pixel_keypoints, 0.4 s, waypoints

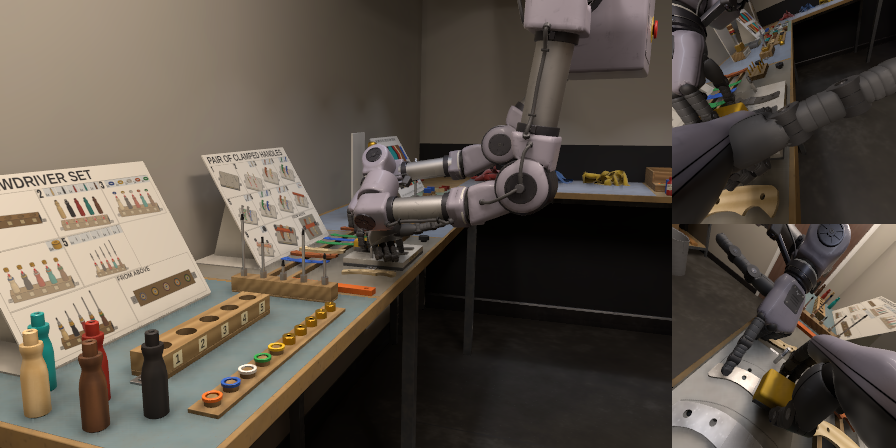R 86 47 1445, 0 99 17, -37 16 -92, 34, tips 12 21 124, 22 69 125, 5 69 125, -12 43 56, -28 40 51. L 154 106 1331, 26 96 8, 1 8 -100, 78, tips 122 -1 32, 31 -148 91, 5 -40 64, -11 -38 59, -27 -36 55. Base. Camera 1196, 0 -98 -18

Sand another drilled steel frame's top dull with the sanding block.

R536459500538529496533533505t507540485i498481494m500481493r500500500l500500500 L553496502568575504564568493t500500500i499509511m500500500r500501500l500501501 B500500500
